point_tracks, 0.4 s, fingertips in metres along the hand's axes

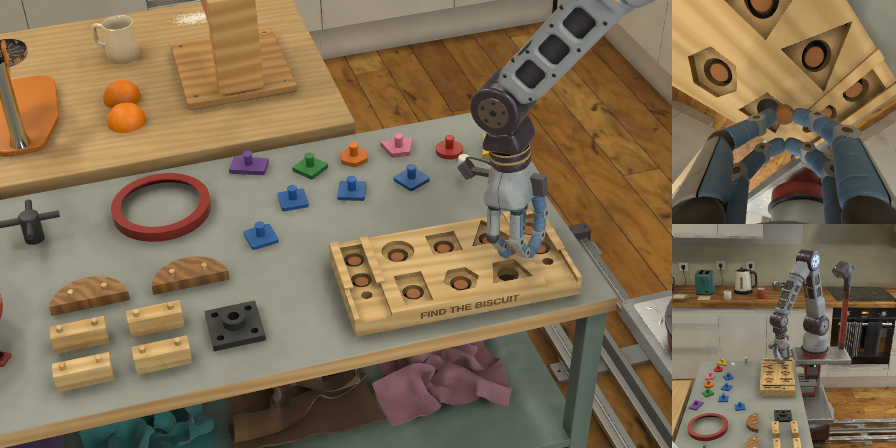R 282 34 1627, 18 82 54, 57 -53 62, 15, tips 18 -15 147, 18 17 146, -18 7 143, -18 -6 143. Base. Camera 1126, -5 -78 -62
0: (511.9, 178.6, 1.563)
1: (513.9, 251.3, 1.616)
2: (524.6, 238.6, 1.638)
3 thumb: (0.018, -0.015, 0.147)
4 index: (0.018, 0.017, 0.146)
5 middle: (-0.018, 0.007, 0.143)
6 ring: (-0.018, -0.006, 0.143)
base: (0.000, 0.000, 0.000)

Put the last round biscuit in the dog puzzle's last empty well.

0: (509.9, 193.8, 1.549)
1: (515.6, 263.4, 1.608)
2: (520.6, 255.5, 1.622)
3 thumb: (0.018, -0.005, 0.143)
4 index: (0.018, 0.003, 0.141)
5 middle: (-0.018, 0.004, 0.142)
6 ring: (-0.018, -0.003, 0.142)
